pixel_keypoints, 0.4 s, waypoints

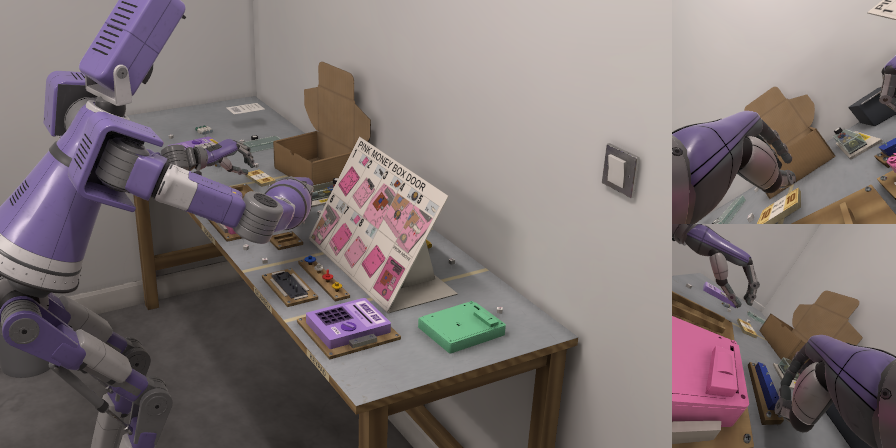R -105 -47 2585, 3 59 81, 5 -81 59, 0, tips 17 40 106, 19 53 108, 7 44 69, -10 41 61. L -256 -163 2699, 61 47 64, -60 80 -2, 11, tips 15 -34 125, 21 -60 125, 1 -61 127, -13 -60 122. Base. Camera 1122, 0 -90 -44

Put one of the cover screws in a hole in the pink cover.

R459435501461482500462470502t500502500i500498498m500500501r500500501 L382382500407423500415406500t500500500m500500500r500500500
